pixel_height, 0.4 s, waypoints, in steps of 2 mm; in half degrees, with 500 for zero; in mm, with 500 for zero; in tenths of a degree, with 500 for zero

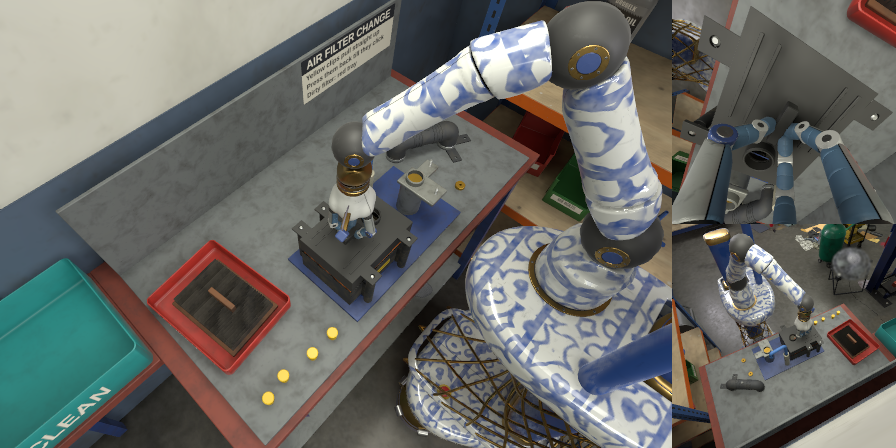R 40 747 462, 2 100 0, -73 2 69, 7, tips 0 -18 146, 4 5 146, -7 6 143. Base. Camera 1725, 1 85 53, 100 -1 0

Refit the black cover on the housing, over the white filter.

R350229484500500500505t499525486i484479484m519487484 B500500500
